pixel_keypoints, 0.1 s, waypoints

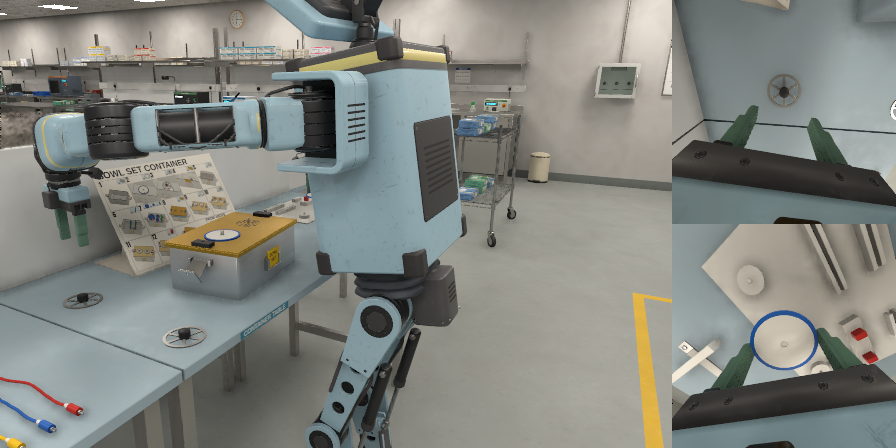R -72 -119 1916, 0 96 28, -63 -22 75, 88. L -595 30 1131, 0 95 30, 80 17 -57, 70. Base. Camera 510, 1 -96 -28

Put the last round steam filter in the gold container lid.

R472391449480444450465438448 L230441500 B500499499
